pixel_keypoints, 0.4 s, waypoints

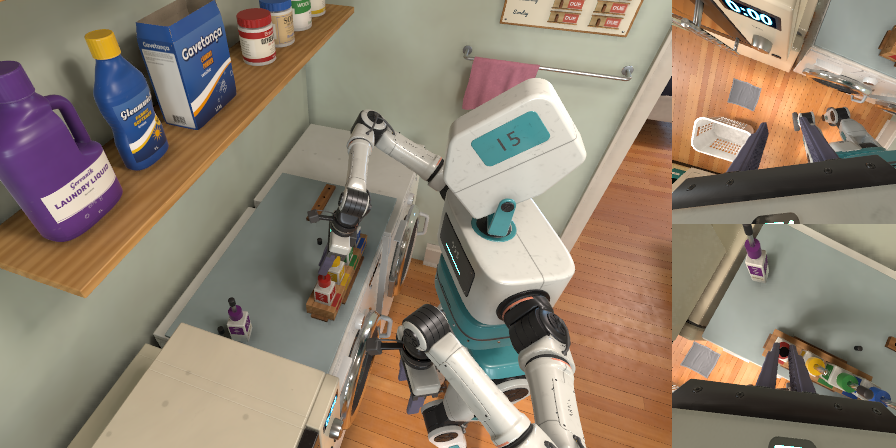R -35 121 1180, -30 67 68, 4 -71 71, 17. L 153 355 889, 1 71 71, -14 -70 70, 60. Base. Camera 1121, -1 -71 -71

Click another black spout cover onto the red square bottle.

R499521497486565502487557492 L579709499 B500500500
